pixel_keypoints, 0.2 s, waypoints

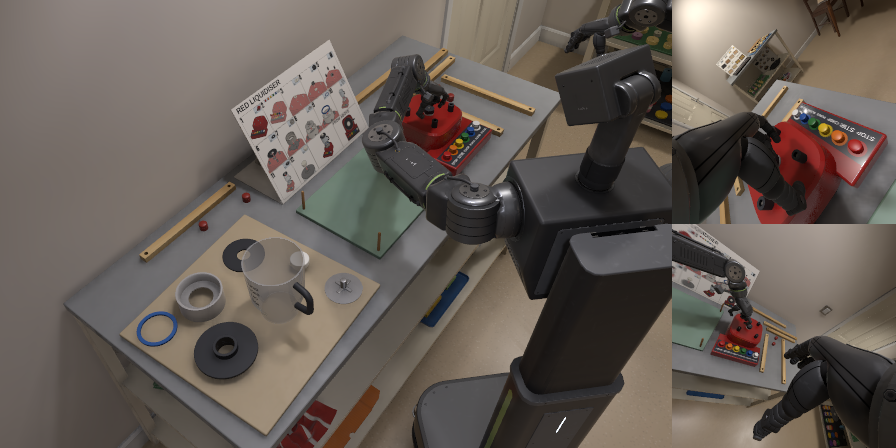R 568 -377 1361, 1 67 74, -47 -65 60, 81, tips 13 -10 103, 18 89 104, 3 90 105, -11 90 102, -24 88 86. L 271 -317 1692, 1 67 75, -80 45 -39, 37, tips 13 -4 98, 13 -69 92, 5 -37 62, -9 -34 55, -18 -33 50. Base. Camera 2051, -1 -67 -74

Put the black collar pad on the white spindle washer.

R762179500761269499730237500t500500500i500500500r500500500 L578300483570360482578347485t500495494i499502499m500501500r500500501l501500499 B499501499
